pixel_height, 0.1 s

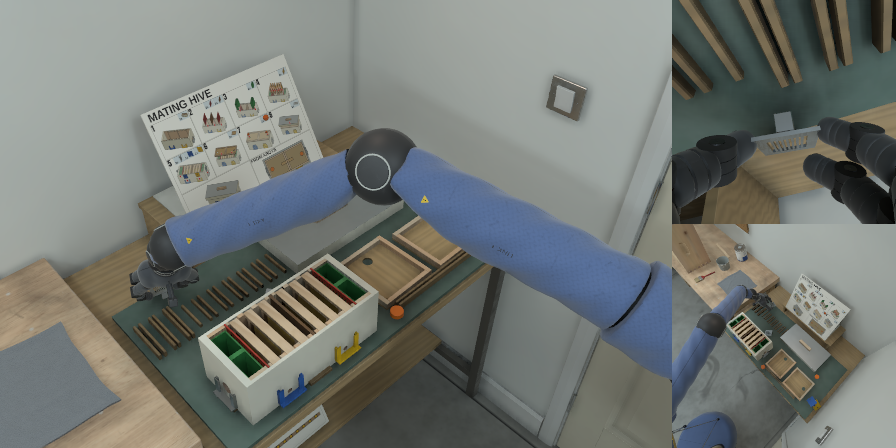R -407 1122 1048, -27 85 44, -93 -12 -33, 40, tips 0 -32 176, 15 34 178, -15 26 177. Base. Camera 1189, -1 66 75, 100 1 0

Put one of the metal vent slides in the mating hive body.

R173276084496500497485t500505499i500492498m500501500
